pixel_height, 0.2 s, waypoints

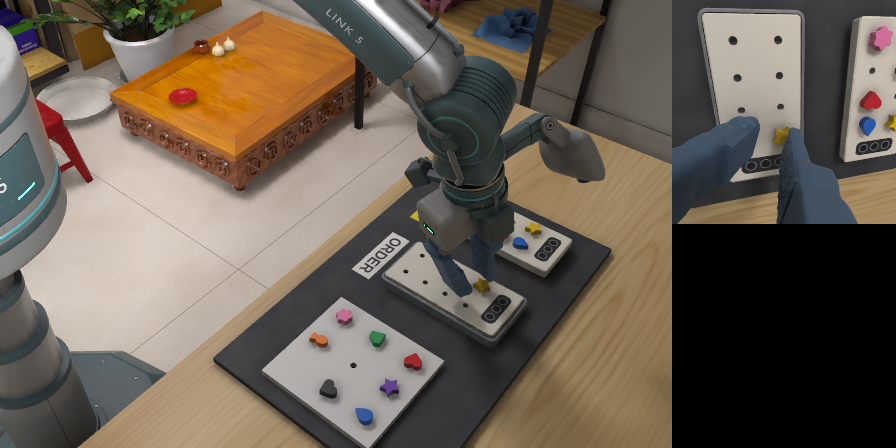R 169 599 569, 20 97 11, 83 -23 51, 23. Camera 660, 0 68 73, 100 0 0

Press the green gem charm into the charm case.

R447281066501507499500
